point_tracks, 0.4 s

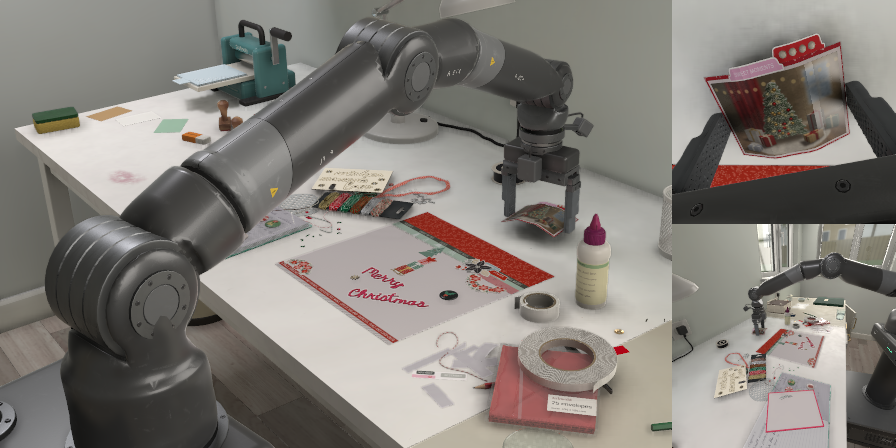R 328 -12 1579, 6 90 42, 75 24 -61, 98. Camera 702, -5 -91 -42
0: (540.4, 145.6, 1.528)
1: (506.4, 206.8, 1.615)
2: (571.1, 224.1, 1.542)

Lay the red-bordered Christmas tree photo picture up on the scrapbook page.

0: (535.6, 138.4, 1.523)
1: (501.2, 200.5, 1.609)
2: (565.1, 218.0, 1.536)
